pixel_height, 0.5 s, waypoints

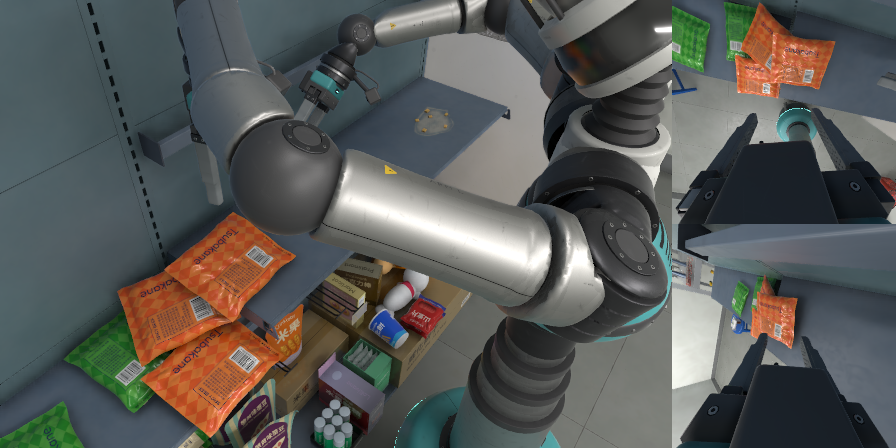R -75 556 803, -51 71 -49, 26 67 70, 48. L -137 448 584, 0 100 0, 35 0 94, 80. Camera 799, 1 68 74, 100 -1 0

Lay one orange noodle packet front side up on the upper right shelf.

R266222124465505529500 L231174351
